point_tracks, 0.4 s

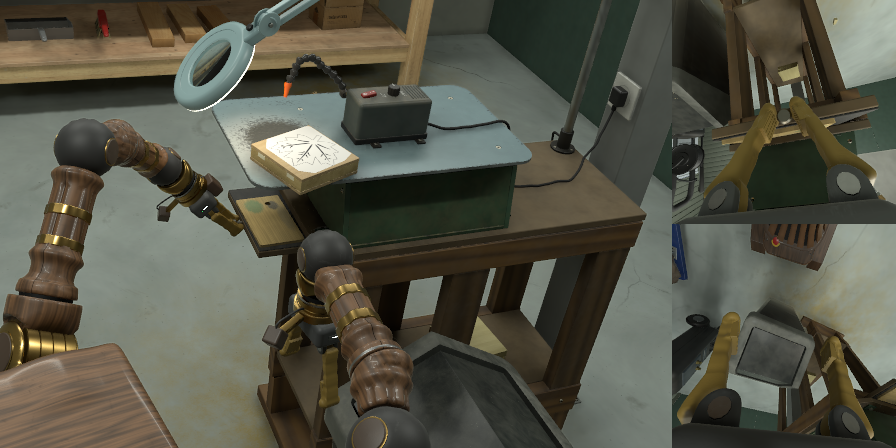R -38 214 1311, -12 82 56, -52 -53 67, 100. L -208 0 1827, 55 52 66, -36 -56 75, 16. Camera 1047, 12 -82 -57
0: (317.4, 307.9, 1.243)
1: (329.8, 399.2, 1.271)
2: (288.2, 345.6, 1.351)
10: (192.6, 190.8, 1.748)
11: (229.2, 217.9, 1.841)
12: (234.1, 228.0, 1.814)

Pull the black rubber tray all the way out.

0: (317.3, 308.0, 1.243)
1: (329.8, 399.2, 1.271)
2: (288.2, 345.6, 1.351)
10: (185.1, 191.6, 1.743)
11: (223.2, 220.9, 1.830)
12: (226.0, 226.6, 1.814)
